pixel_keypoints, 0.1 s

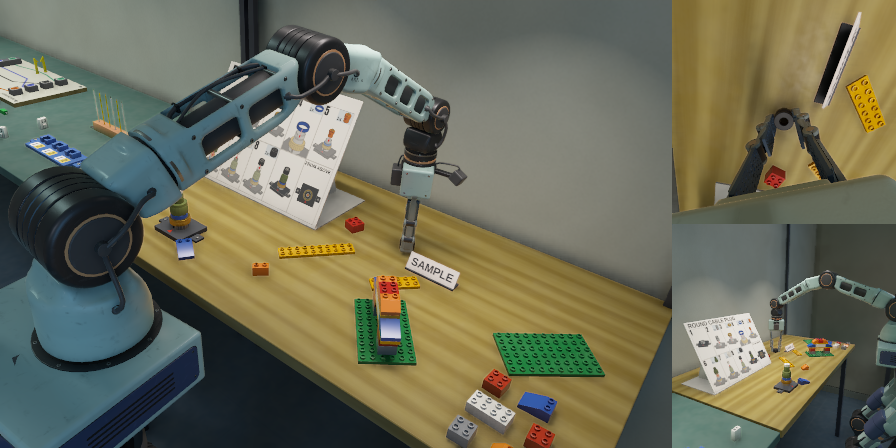R 153 30 1192, -6 85 52, -16 51 -84, 30. Base. Camera 661, 6 -85 -52

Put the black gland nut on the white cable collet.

R578443498571509496570525501
